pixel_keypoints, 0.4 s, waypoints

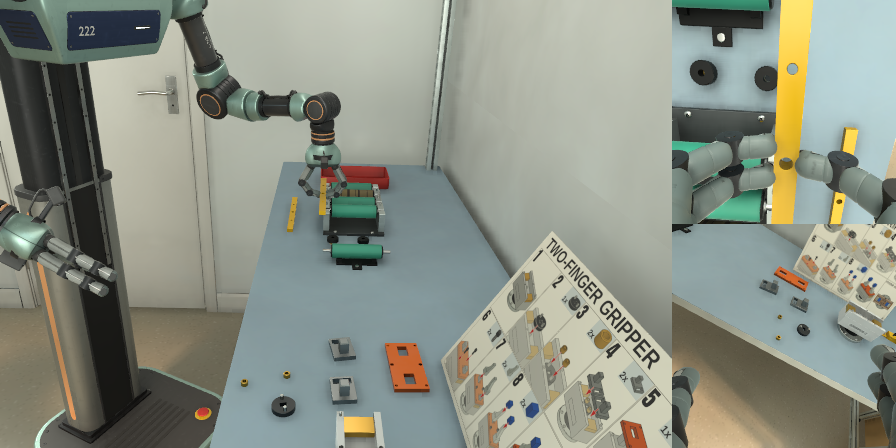R -346 79 788, 81 51 30, 36 -2 -93, 126, tips 0 -75 146, 12 74 147, -12 74 147. L -32 -69 1377, 0 91 41, -100 1 -1, 11, tips 0 16 129, 12 -12 131, -12 -12 131. Base. Camera 1406, 3 -91 -41

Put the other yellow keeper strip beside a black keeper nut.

R190517499 L466419480463485481471485480t500493497i500506497m500505497 B500500500
